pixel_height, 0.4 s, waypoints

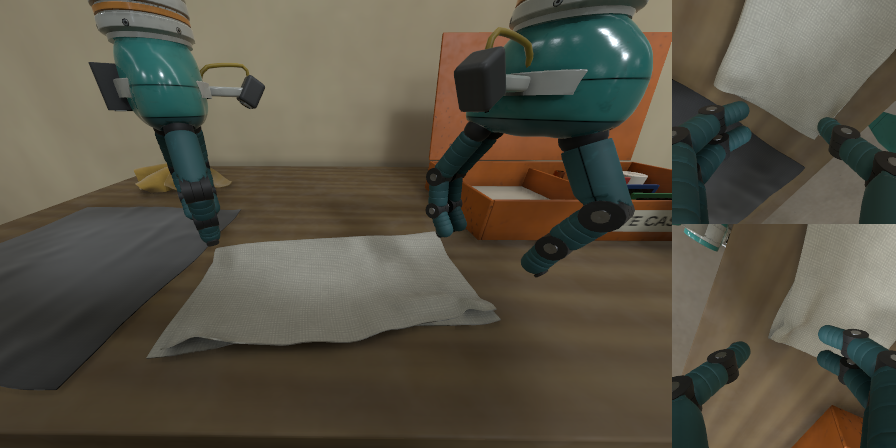R 139 106 177, 0 100 -1, -52 0 85, 56, tips 0 -37 145, 12 36 147, -12 36 146. L -142 107 221, 1 100 -1, 54 -1 -84, 56, tips 0 37 146, 12 -36 146, -12 -36 147. Base. Head 0 28. Camera 214, 0 47 88, 100 0 0

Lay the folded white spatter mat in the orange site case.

R450245100500447501502t500498500i500501500m500502500 L247199100500447500502t500502500i500499500m500499500 B500500500
